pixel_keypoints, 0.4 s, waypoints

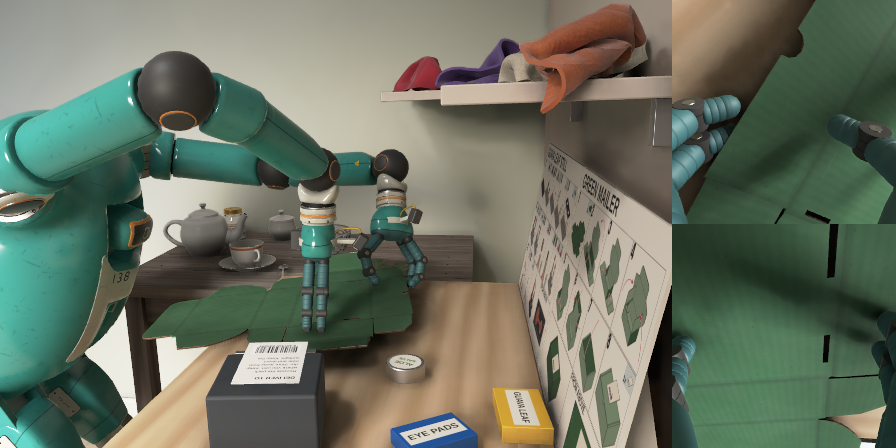R -28 140 1012, 1 98 21, -9 21 -97, 126, tips 0 -75 145, 12 74 147, -12 74 147. L 107 112 1120, -1 96 -27, -87 -14 -48, 59, tips 0 39 137, 12 -37 138, -12 -38 138. Base. Camera 1192, -4 -98 -21

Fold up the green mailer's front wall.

R482538504490617502480663508t500501501i500500499m500499500 L555496499540584501571590498t500499499i500500500m500501499 B500500500
